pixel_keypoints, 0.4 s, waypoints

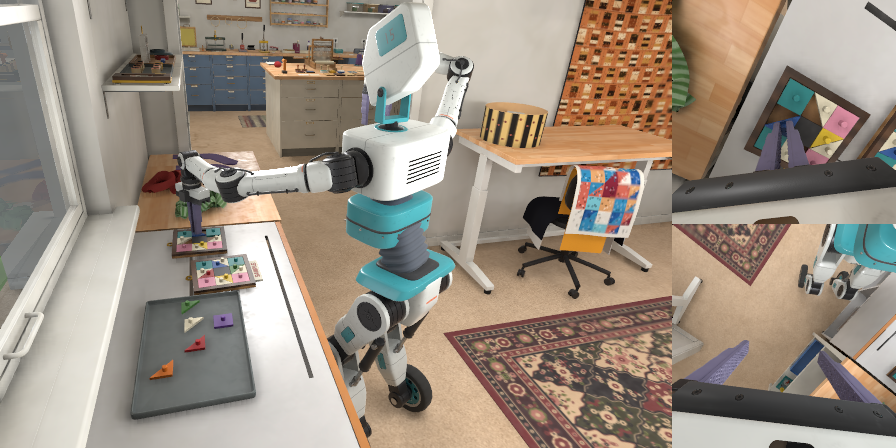R 161 -421 1805, -5 90 44, -70 28 -66, 128. L -500 19 1609, -5 90 44, 80 29 -52, 11. Base. Camera 786, 5 -90 -44

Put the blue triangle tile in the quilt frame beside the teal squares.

R541297499 L357462502365511499357506504 B501500500
